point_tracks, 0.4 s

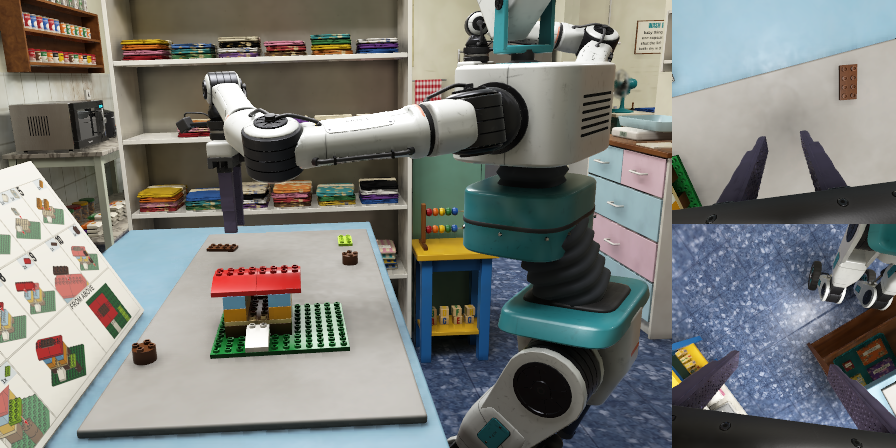R 372 -263 1556, 3 97 25, -62 21 -75, 128. L -200 -2 1145, 4 97 24, 7 -25 97, 48. Base. Camera 1222, -3 -97 -25
0: (475.0, 78.8, 1.527)
1: (485.5, 122.6, 1.612)
2: (460.9, 127.3, 1.501)
10: (228.2, 161.5, 1.115)
11: (237.5, 218.0, 1.177)
12: (229.4, 226.3, 1.112)
base: (0.000, 0.000, 0.000)

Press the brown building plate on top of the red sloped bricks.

10: (218.6, 165.8, 1.210)
11: (227.9, 217.8, 1.272)
12: (218.4, 225.6, 1.207)
